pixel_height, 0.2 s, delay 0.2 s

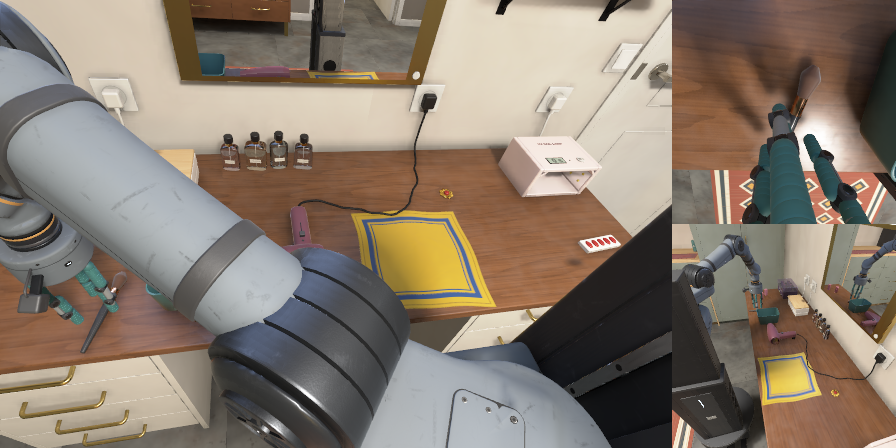R -370 609 310, 0 100 0, 53 0 85, 48. Base. Camera 645, 8 74 66, 99 -11 0

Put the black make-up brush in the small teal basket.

R096307019500500500500
